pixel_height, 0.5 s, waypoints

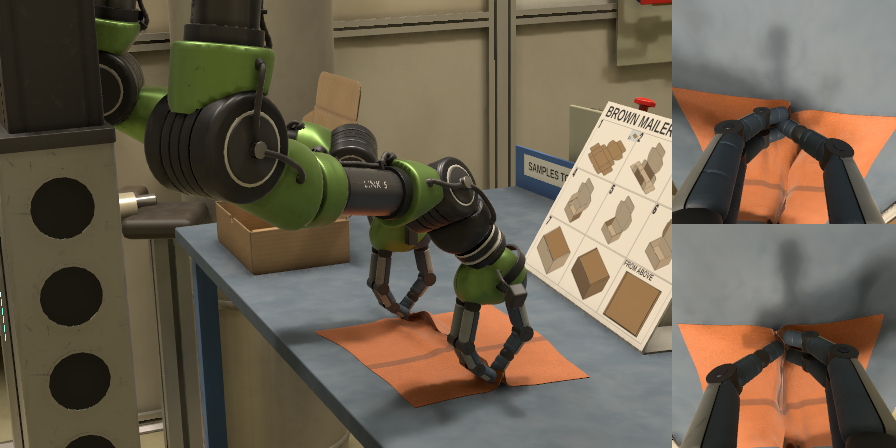R 169 513 1278, 0 100 0, -93 0 -36, 0, tips 0 -9 143, 12 8 144, -12 8 144. L 76 512 1517, 0 100 -1, 93 0 37, 0, tips 0 1 141, 12 -4 144, -12 -3 144. Base. Camera 536, -1 25 97, 100 4 0

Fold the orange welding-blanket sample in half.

R486353041500500500500t500514494i500489495m500489496 L398295041t500490495i500509496m500510495 B500500500
